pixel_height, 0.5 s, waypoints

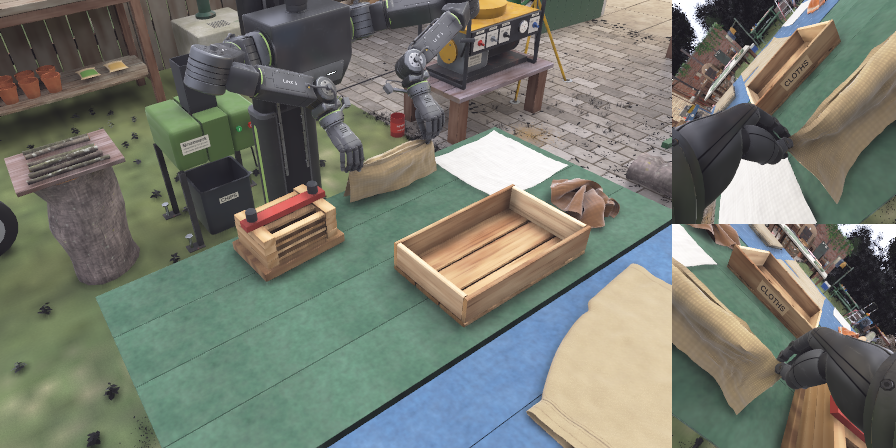R -3 734 1218, 3 100 -4, 62 -5 -78, 0, tips 16 44 100, 20 54 107, 3 42 103, -10 41 102, -23 43 92. L 203 733 1348, 2 100 -5, -45 5 89, 0, tips 17 -45 100, 18 -54 106, 4 -37 100, -10 -41 102, -24 -43 92. Base. Camera 858, -4 60 80, 100 6 0

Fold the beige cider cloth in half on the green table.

R338156127515501512500t506536465i495463479m501489493l500501500 L411129127518498509500t505466465i498536480m500505496r500500500l500500500
